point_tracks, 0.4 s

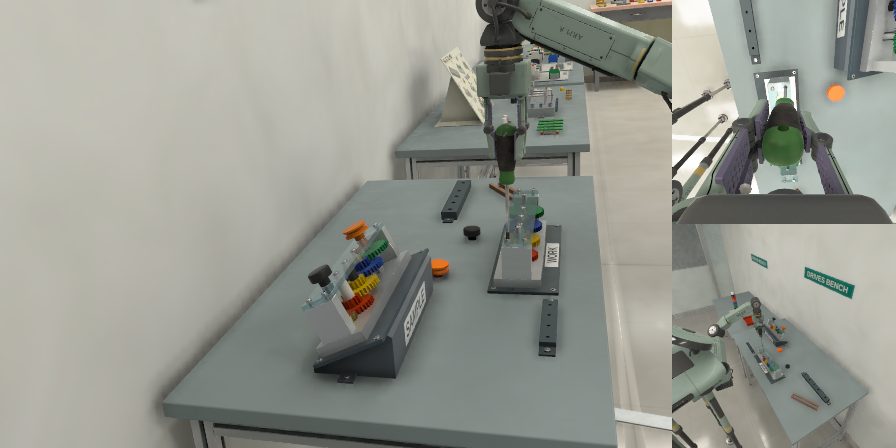R 298 -134 1217, 11 94 32, -91 -3 41, 33. Base. Camera 568, -11 -94 -32
0: (503.1, 77.3, 1.178)
1: (520.7, 146.3, 1.206)
2: (490.2, 146.7, 1.227)
base: (0.000, 0.000, 0.000)

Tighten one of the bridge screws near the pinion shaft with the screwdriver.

0: (500.1, 79.5, 1.180)
1: (505.0, 149.6, 1.208)
2: (499.7, 147.4, 1.227)
